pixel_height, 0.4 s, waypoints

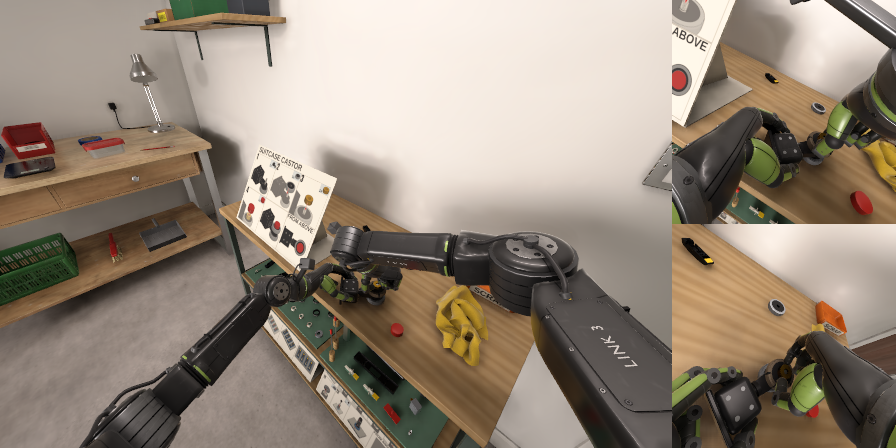R 110 531 478, -1 100 0, 88 1 47, 12, tips 17 28 106, 18 66 108, 6 43 72, -10 40 64, -21 39 58. L 39 541 485, 82 56 -6, -8 1 -100, 45, tips 15 -17 124, 25 -77 125, 7 -77 125, -10 -43 56, -22 -41 51. Base. Camera 573, 0 56 83, 100 0 0

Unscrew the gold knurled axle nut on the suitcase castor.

R376287042499537500489t502516493i502484492m500500499r500500499l500500499 L349291021500500501485t500447475i497529491m499528489r500500500l500500500 B500500500
